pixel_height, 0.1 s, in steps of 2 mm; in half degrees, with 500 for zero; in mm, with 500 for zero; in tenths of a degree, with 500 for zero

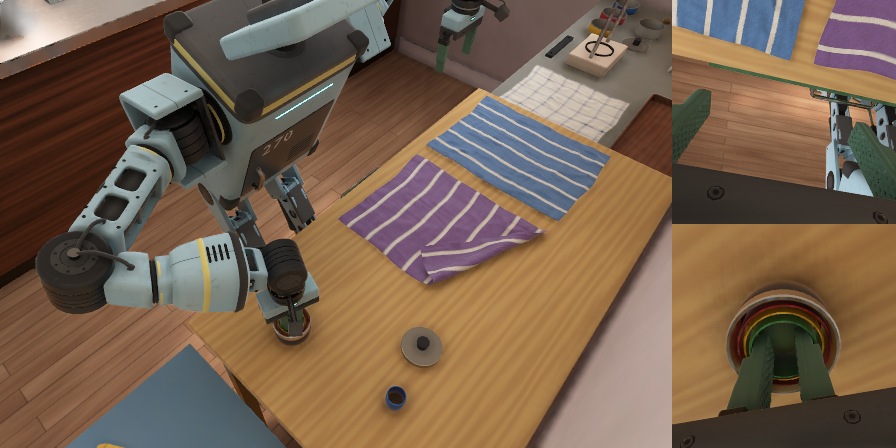R -84 850 426, 0 100 0, -89 0 -46, 19. L 300 598 1019, 0 100 0, -68 0 -73, 110. Base. Camera 1745, 1 78 63, 100 -1 0

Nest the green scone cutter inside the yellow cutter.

R290320446500500500503 L453056574 B500500500
